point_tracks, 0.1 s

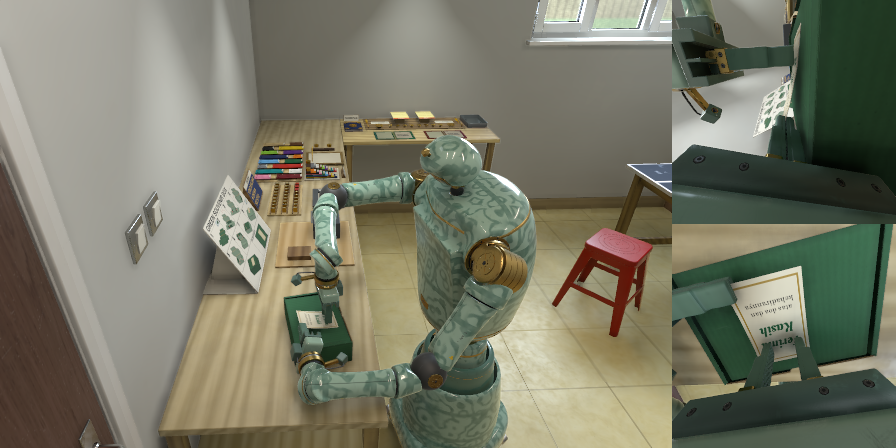R -27 269 1325, 0 85 52, -24 -51 83, 30. L -95 296 1270, -23 -49 84, -28 86 42, 0. Base. Camera 990, 0 -86 -50
0: (325.6, 282.0, 1.262)
1: (327.8, 319.6, 1.304)
2: (324.0, 308.1, 1.345)
10: (309.1, 358.8, 1.169)
11: (300.6, 330.0, 1.274)
12: (302.3, 324.6, 1.265)
base: (0.000, 0.000, 0.000)

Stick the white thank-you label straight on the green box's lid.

0: (325.7, 285.0, 1.269)
1: (327.8, 322.3, 1.311)
2: (324.0, 310.9, 1.352)
10: (309.2, 358.6, 1.168)
11: (300.6, 329.9, 1.274)
12: (302.4, 324.5, 1.265)
